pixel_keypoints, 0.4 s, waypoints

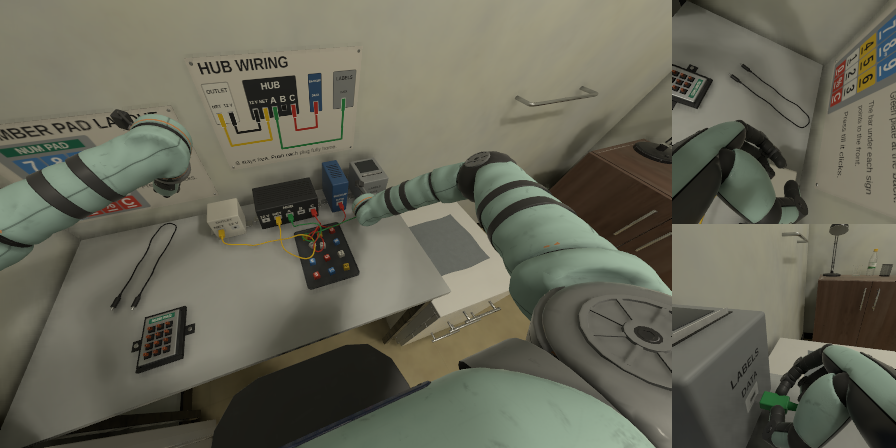R 146 -83 806, -20 -10 98, 97 -15 18, 4, tips 13 25 91, 17 46 93, 5 37 53. L -363 -114 517, -21 -41 89, 50 -82 -26, 8, tips 15 -24 91, 15 -54 91, 5 -36 62. Base. Head -19 48. Camera 617, 2 -62 -79

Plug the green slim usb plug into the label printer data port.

R554463500537464501541462499t500508496i500490494m500500501 L317446499346415498341435501t500500500i500500501m500500500 B500500500
